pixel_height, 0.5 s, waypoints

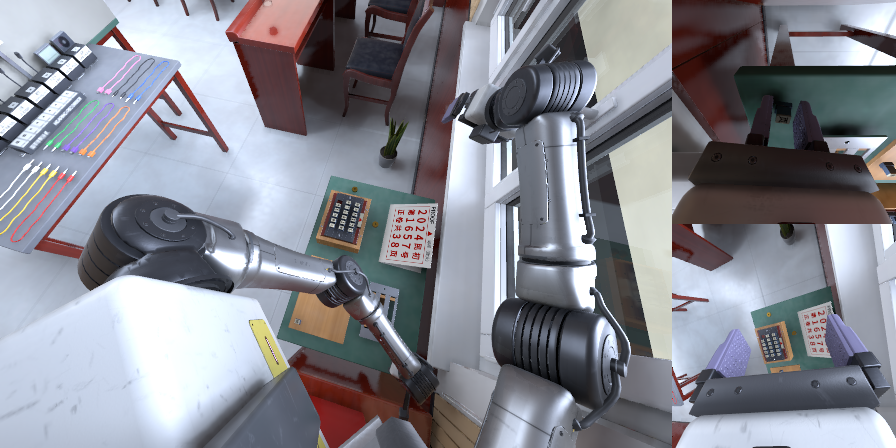R 286 358 372, 5 82 57, 91 19 -36, 94. L 210 847 -156, 0 100 0, -90 0 44, 28. Base. Head 57 68. Camera 875, 0 93 37, 100 0 0

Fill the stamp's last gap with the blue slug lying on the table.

R471122518 L399365028500500500479 B500500500
